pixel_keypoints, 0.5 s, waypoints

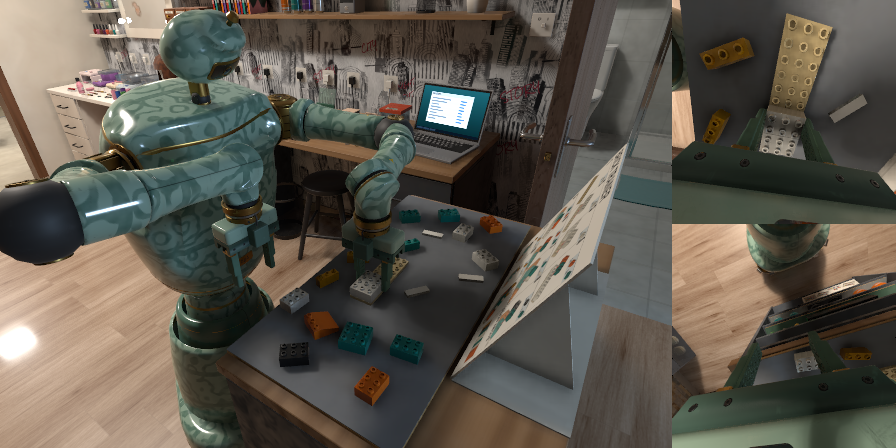R -157 88 779, 4 86 51, 67 -40 62, 66. L 74 111 809, 5 86 52, 82 26 -51, 47. Base. Camera 544, -5 -86 -51

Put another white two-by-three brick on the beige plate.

R408486499400583499435552499 L535505500553592495519571504 B500500500
